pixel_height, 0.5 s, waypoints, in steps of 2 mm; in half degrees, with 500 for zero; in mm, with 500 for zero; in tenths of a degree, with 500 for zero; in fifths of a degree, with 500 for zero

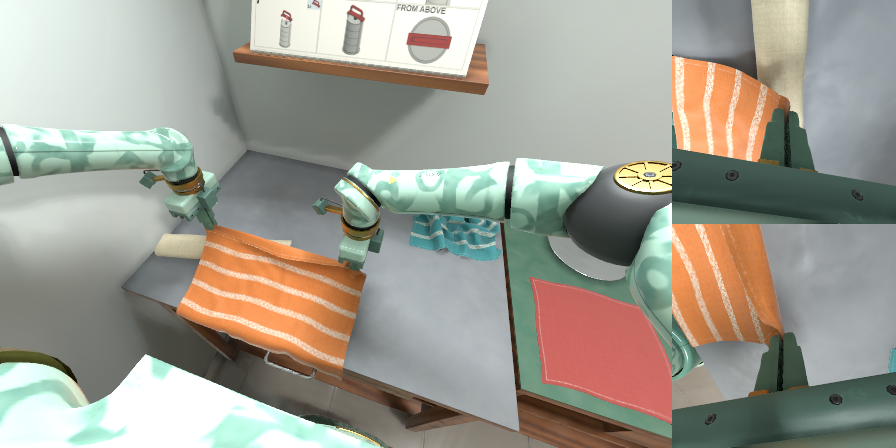R 43 496 305, 0 100 -1, 31 1 95, 2. L -310 498 419, 0 100 -2, 31 2 95, 2. Base. Head 18 50. Camera 1391, 0 77 64, 100 0 0

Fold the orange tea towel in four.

R357256447500500499502 L213217447500500500498 B500500500
